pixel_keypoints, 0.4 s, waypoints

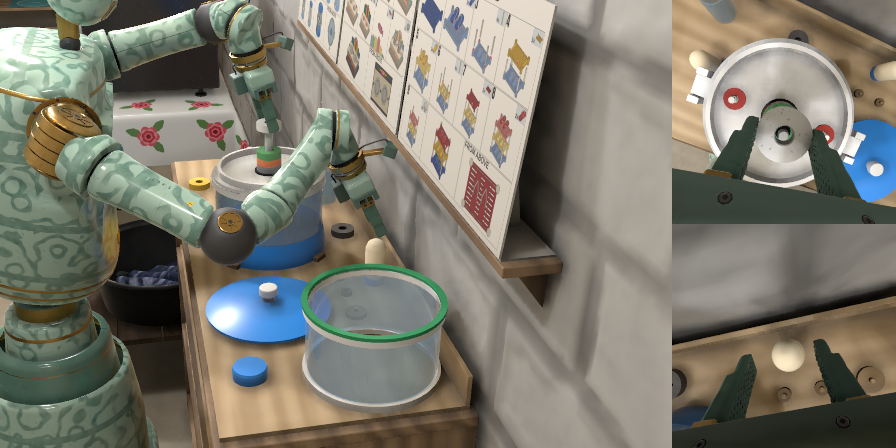R 75 -3 1634, 39 77 49, 23 44 -87, 56. L -135 -203 1710, 22 83 52, 39 42 -82, 48. Base. Camera 848, 2 -90 -44

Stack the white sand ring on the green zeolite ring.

L415285508436374510427359505 B500500500
